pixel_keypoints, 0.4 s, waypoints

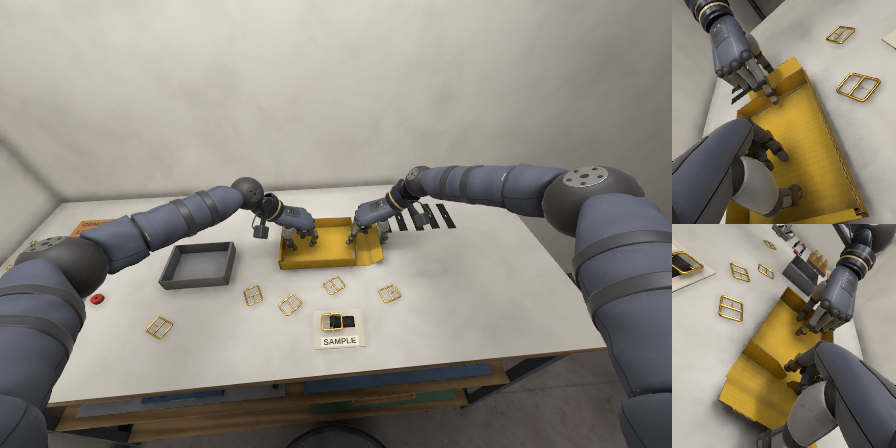R 83 45 731, -7 69 72, -100 -1 -9, 57, tips 15 -3 124, 15 95 127, 6 44 74, -9 40 66, -21 39 60. L -93 58 728, 0 69 72, -97 18 -18, 19, tips 15 -24 125, 15 -71 125, 6 -44 74, -10 -40 66, -21 -39 60. Base. Head 0 46. Camera 579, 0 -70 -72

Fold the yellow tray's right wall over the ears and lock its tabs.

R538477505542524504518524504t500500500i500503499m500500500r500500500l500500500 L463493527458541521475535523t500499501i499488501m500501499r500500500l500500500 B500500500
